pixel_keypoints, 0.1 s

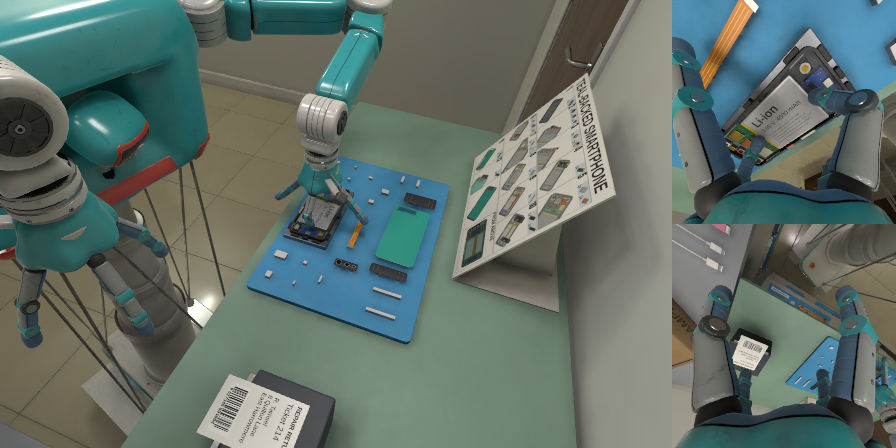R -252 70 431, -6 71 70, 59 -54 60, 126, tips 0 -73 123, 72 0 123, 0 72 123, -72 0 123. L -34 -26 814, -6 71 71, -36 65 -68, 68, tips 0 41 119, 96 0 109, 0 -41 118, -91 0 113. Camera 592, 6 -71 -70

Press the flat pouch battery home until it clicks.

R219473500 L484408498474499501489461496t500498500i500500500m500499501r497500497
